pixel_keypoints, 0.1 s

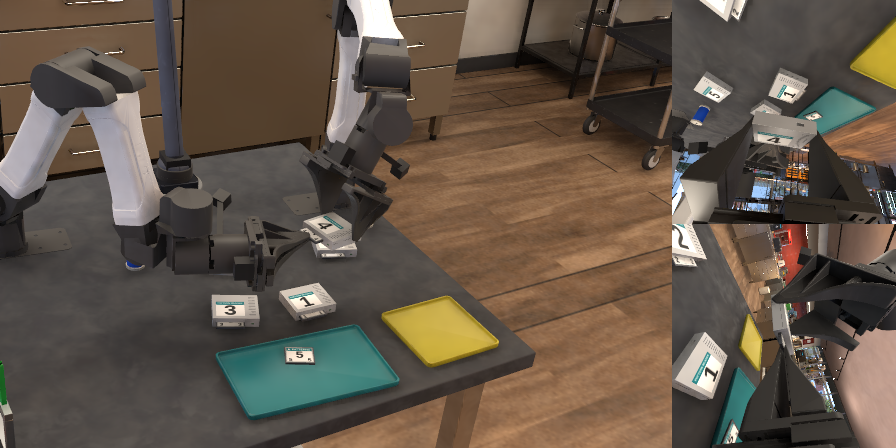R -51 19 1404, 97 -1 23, 11 -86 -50, 2. L 10 0 1435, -48 87 13, 65 45 -61, 69. Camera 857, 11 -85 -51

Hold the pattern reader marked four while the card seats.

R387519500466525500466510501 L543397500524517501488480499
